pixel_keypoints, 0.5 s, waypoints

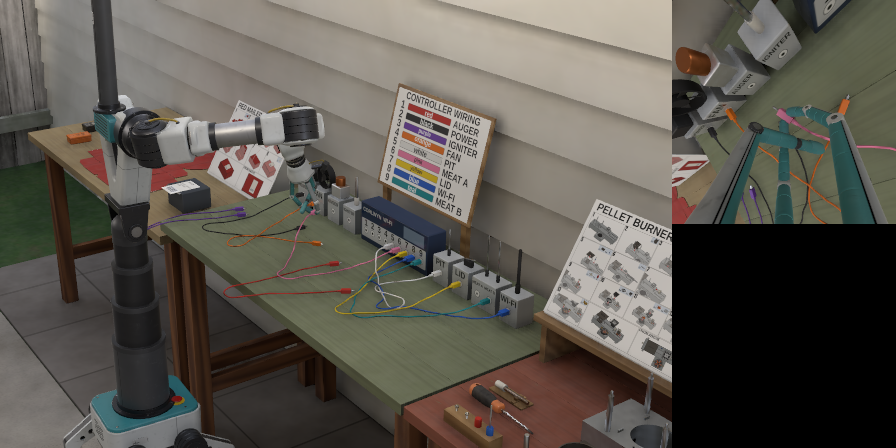R -67 -47 3248, 25 69 68, -53 69 -50, 38, tips 0 53 154, 9 5 201, -11 6 201. Base. Camera 1330, 0 -92 -40

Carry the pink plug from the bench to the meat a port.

R466431498481466496473480499i484499495m516499495 B500500500
